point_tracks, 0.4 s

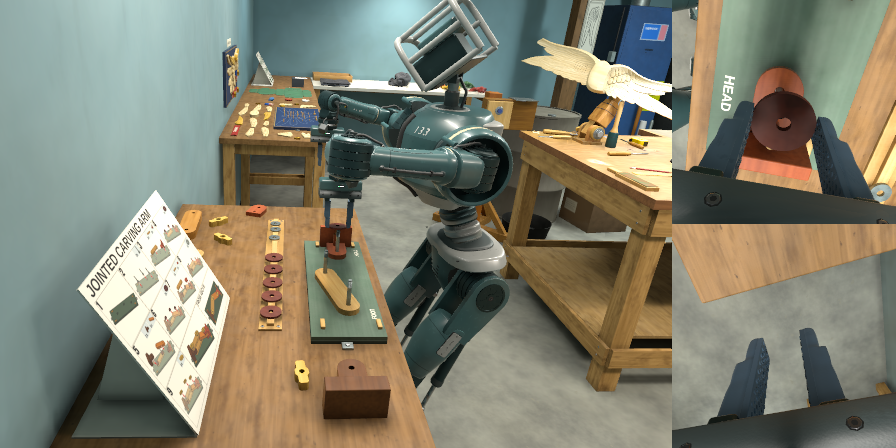R -38 -212 1755, -8 92 38, -100 -6 -8, 25. L 5 -3 1374, -6 96 28, -99 -3 -11, 46. Base. Camera 631, 6 -92 -38
0: (326.7, 126.7, 1.710)
1: (330.6, 161.8, 1.757)
2: (317.4, 160.9, 1.753)
10: (339.7, 178.3, 1.340)
11: (324.7, 221.7, 1.370)
12: (349.1, 222.4, 1.377)
base: (0.000, 0.000, 0.000)

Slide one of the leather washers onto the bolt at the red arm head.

0: (326.6, 126.7, 1.710)
1: (330.5, 161.8, 1.757)
2: (317.4, 160.9, 1.753)
10: (340.0, 184.2, 1.345)
11: (327.0, 227.4, 1.376)
12: (347.7, 227.9, 1.382)
